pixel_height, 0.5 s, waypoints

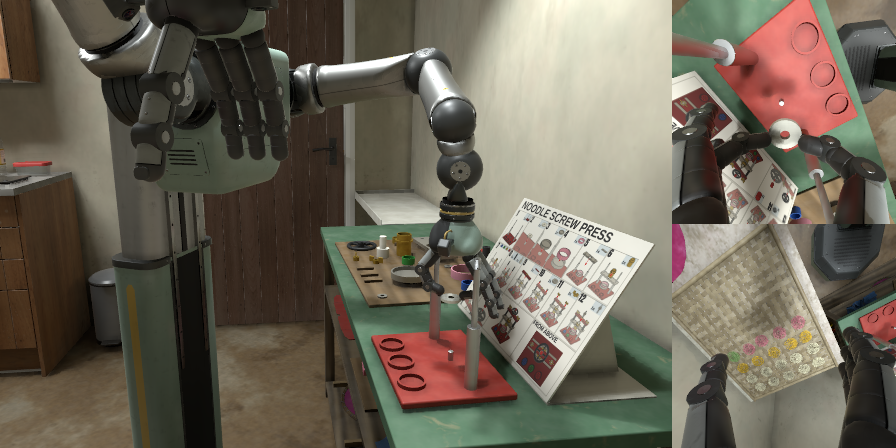R -97 29 401, 0 100 0, 33 0 94, 126, tips 0 -75 145, 23 74 147, 0 74 147, -23 74 147. L 207 332 854, -1 100 1, -87 -1 50, 27, tips 0 24 129, 23 -80 145, 0 -21 130, -23 -79 145. Base. Camera 469, 0 22 98, 100 1 0

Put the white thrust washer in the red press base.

R212147440 L447337058500495499485t500496498i500500500m500506498r500500500 B500500500
